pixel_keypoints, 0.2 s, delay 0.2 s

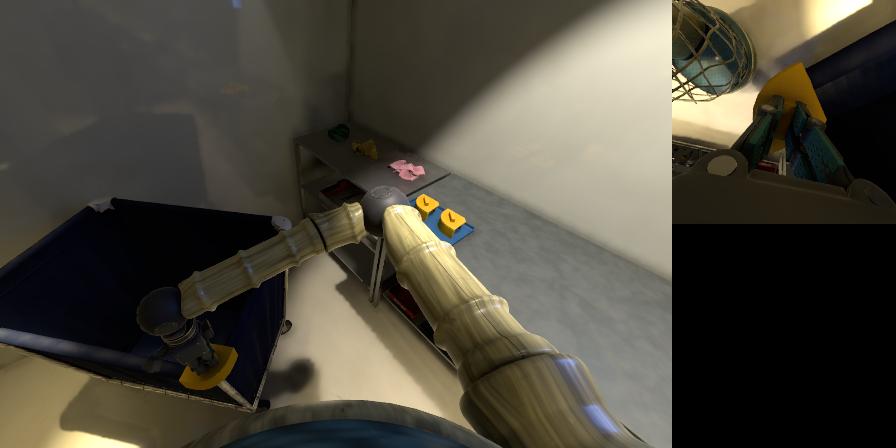R -325 337 658, 0 75 66, -59 -54 60, 15. Base. Head -5 42. Camera 767, 0 -74 -67

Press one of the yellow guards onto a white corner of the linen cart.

R352672510371709516369699501 B500500500 E500500
